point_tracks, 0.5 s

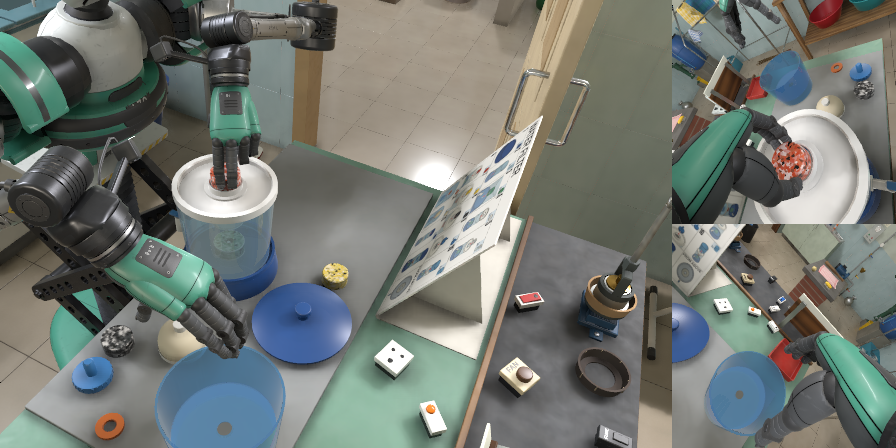R -170 116 643, -6 74 67, 98 16 -9, 96, tips 15 -12 123, 21 106 124, 4 106 125, -13 107 122, -28 104 102. L -183 -88 909, -10 73 67, -19 -68 71, 41, tips 15 -19 124, 24 -75 126, 6 -75 125, -10 -43 56, -22 -41 51. Base. Camera 800, 9 -74 -67
0: (176.4, 248.9, 0.562)
1: (142.9, 312.9, 0.648)
2: (237.9, 330.4, 0.637)
3: (0.015, -0.012, 0.123)
4: (0.021, 0.106, 0.124)
5: (0.004, 0.106, 0.125)
6: (-0.013, 0.107, 0.122)
7: (-0.028, 0.104, 0.102)
10: (221.4, 106.5, 0.828)
11: (223.7, 159.0, 0.931)
12: (225.6, 181.5, 0.887)
13: (0.015, -0.019, 0.124)
14: (0.024, -0.075, 0.126)
15: (0.006, -0.075, 0.125)
16: (-0.010, -0.043, 0.056)
17: (-0.022, -0.041, 0.051)
base: (0.000, 0.000, 0.000)

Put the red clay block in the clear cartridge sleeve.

0: (176.3, 248.9, 0.562)
1: (142.9, 313.0, 0.648)
2: (237.8, 330.4, 0.637)
10: (221.2, 110.0, 0.833)
11: (224.0, 164.5, 0.930)
12: (225.3, 181.6, 0.897)
13: (0.016, -0.023, 0.124)
14: (0.024, -0.073, 0.125)
15: (0.006, -0.072, 0.125)
16: (-0.010, -0.042, 0.056)
17: (-0.021, -0.041, 0.052)
